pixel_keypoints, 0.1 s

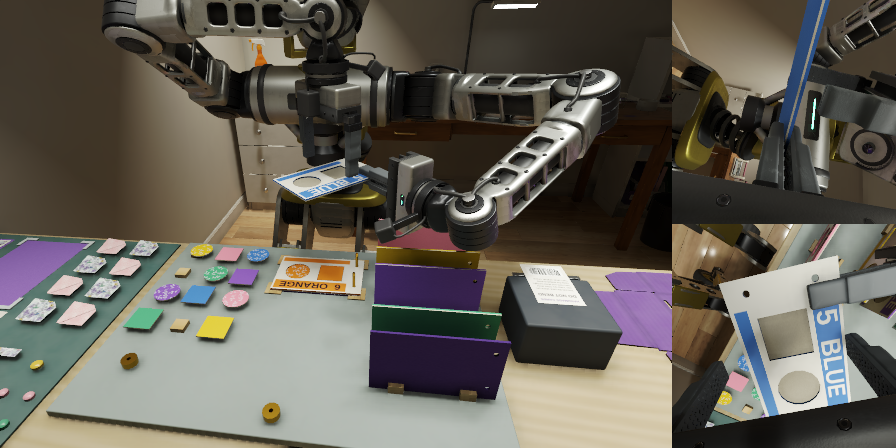R -12 -109 638, 2 87 49, 61 38 -70, 110. L 52 -83 645, -60 -38 70, -3 -87 -50, 3. Base. Camera 445, -2 -87 -49

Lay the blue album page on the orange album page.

R492295508 L576460508523418509523432505 B500500500
